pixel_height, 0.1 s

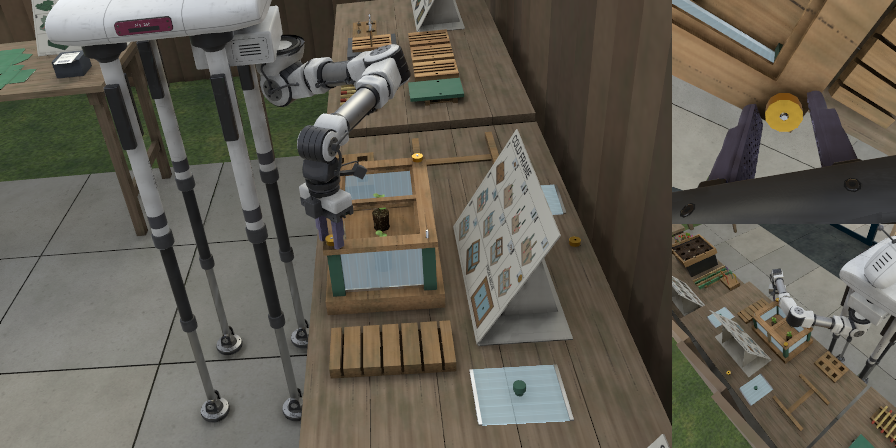R -110 870 1219, 0 100 -1, 68 -1 -73, 37. Base. Camera 1058, -6 56 82, 99 11 0

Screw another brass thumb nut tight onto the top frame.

R330237188500507500463 B500500500
